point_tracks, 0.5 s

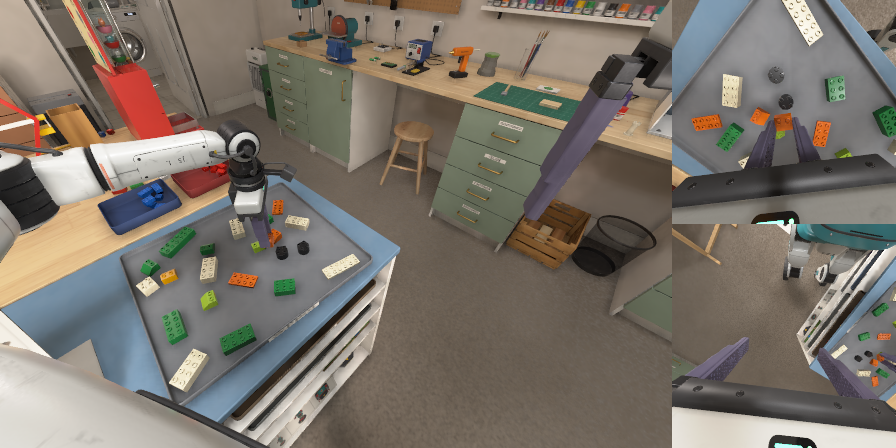R 269 -4 256, 0 71 71, -94 -24 24, 128. L -176 32 666, 0 70 72, 9 72 -69, 30. Base. Head 20 45. Camera 1367, 0 -71 -71
0: (756.5, 84.6, 0.171)
1: (715.5, 239.2, 0.238)
2: (529.9, 202.0, 0.273)
10: (253.9, 199.0, 0.580)
11: (263.3, 243.4, 0.649)
12: (265.2, 228.3, 0.684)
base: (0.000, 0.000, 0.000)
head: (0.348, 0.787)

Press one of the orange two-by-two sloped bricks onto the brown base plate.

0: (756.6, 84.6, 0.171)
1: (715.8, 239.2, 0.238)
2: (530.0, 202.1, 0.273)
10: (191.9, 216.0, 0.545)
11: (211.8, 255.9, 0.624)
12: (210.4, 249.9, 0.637)
head: (0.345, 0.786)
